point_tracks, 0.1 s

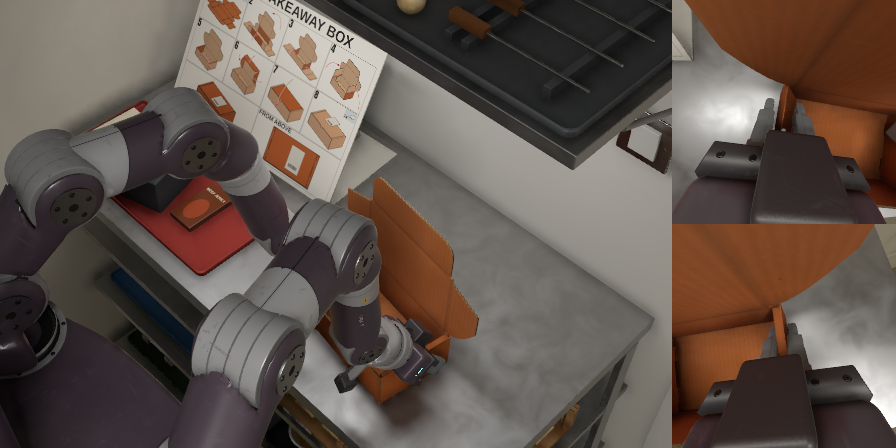R 143 206 1522, 50 26 82, 58 61 -54, 14. L 22 67 1619, 49 27 83, 58 61 -54, 28. Base. Camera 1311, 0 -66 -75
0: (393.0, 346.3, 1.423)
1: (422.1, 351.1, 1.531)
2: (436.1, 366.2, 1.512)
10: (311.3, 245.6, 1.520)
11: (357.6, 273.9, 1.606)
12: (340.1, 255.0, 1.633)
base: (0.000, 0.000, 0.000)

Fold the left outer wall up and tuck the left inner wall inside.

0: (393.1, 346.7, 1.423)
1: (422.7, 352.1, 1.530)
2: (435.6, 366.0, 1.513)
10: (308.9, 250.4, 1.533)
11: (355.8, 276.3, 1.620)
12: (338.8, 257.7, 1.645)
